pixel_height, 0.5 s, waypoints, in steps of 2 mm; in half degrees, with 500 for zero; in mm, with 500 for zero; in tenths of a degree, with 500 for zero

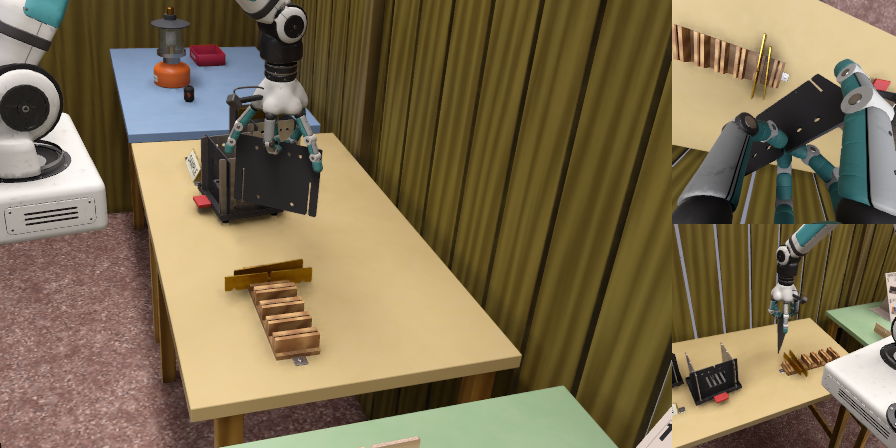R -73 554 1335, 0 100 3, 31 -3 95, 1, tips 0 -7 133, 89 -29 145, 5 8 134, -5 8 133, -90 -29 145. Base. Camera 1637, 3 47 88, 100 -7 0

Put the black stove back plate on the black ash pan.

R271113557500535498504t500519480i500500500m489484482r510483483l501500500 B500500500
